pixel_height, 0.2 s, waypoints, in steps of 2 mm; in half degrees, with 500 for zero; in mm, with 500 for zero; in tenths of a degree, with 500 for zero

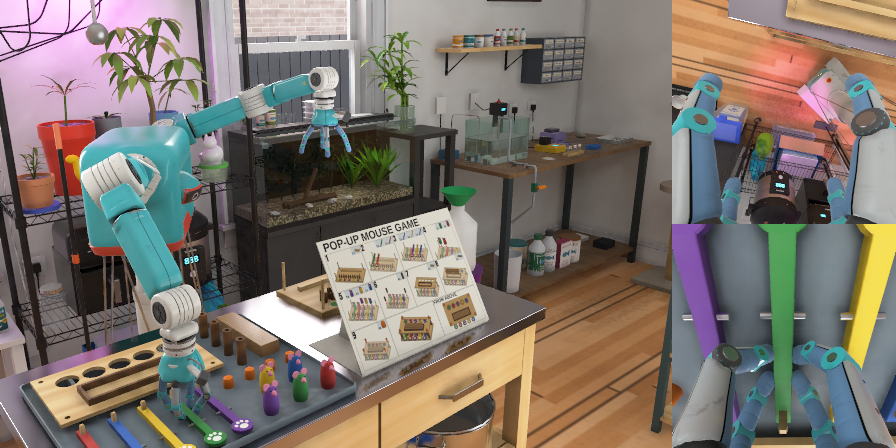R -302 692 1067, -1 100 0, -100 -1 9, 22, tips 0 -19 123, 17 0 123, 0 17 123, -19 0 123. L -40 359 1958, 0 100 0, 11 0 -99, 126, tips 0 73 123, 73 0 123, 0 -73 123, -73 0 123. Base. Camera 1625, -1 29 96, 100 2 0

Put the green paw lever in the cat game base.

R184409466500500500484t500514493i481500490m500481490r520500489 B500500500
